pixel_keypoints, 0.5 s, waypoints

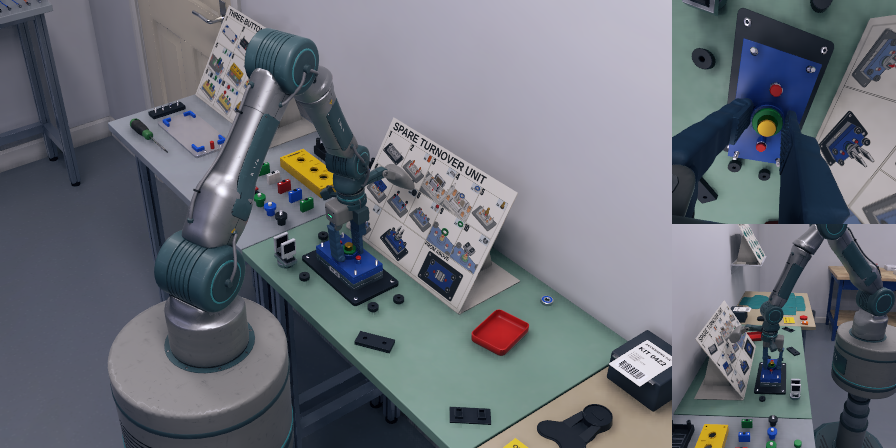R 46 55 2143, 8 79 61, 82 -41 41, 39. Base. Camera 2218, -2 -81 -58

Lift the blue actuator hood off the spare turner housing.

R515445486509515487527501486 B500500500
